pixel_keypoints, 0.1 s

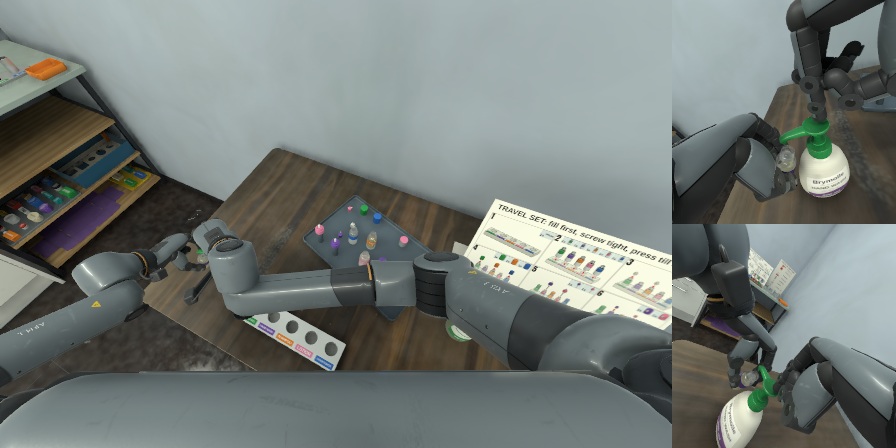R -288 59 634, -20 32 92, -61 -78 14, 0, tips 24 44 81, 23 47 124, 6 44 75, -13 40 67. L -355 93 700, 34 46 82, -1 87 -49, 22, tips 16 -27 123, 25 -64 124, 6 -66 124, -14 -43 57. Base. Head 0 57. Camera 727, 0 -54 -84

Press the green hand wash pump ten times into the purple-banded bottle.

R369517514t500500500i500499500m500500500r500500500 L328523499366558505368544494t502480494i499510497m500509497r500500500 B500500500
